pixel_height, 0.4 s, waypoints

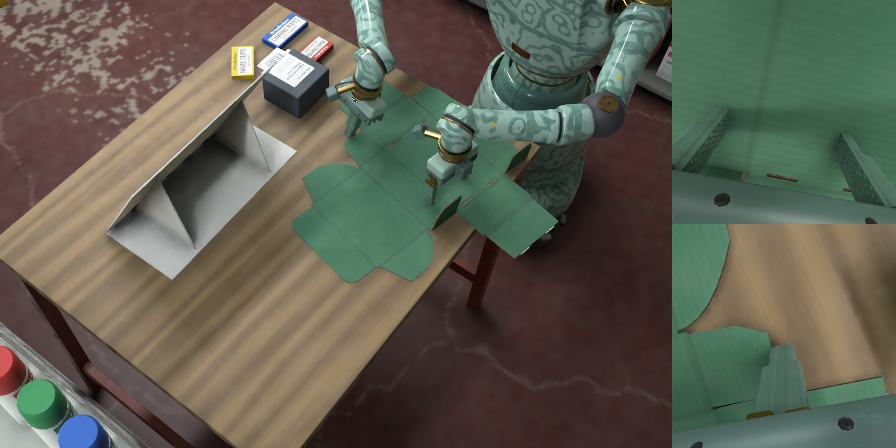R 41 1440 1202, -24 96 -13, -64 -6 77, 0. L 253 1444 1049, 0 100 0, 74 0 67, 96. Base. Camera 1459, 0 84 55, 100 -1 0

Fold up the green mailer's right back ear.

R354126052485494486500 L445187006501502500501 B500501500
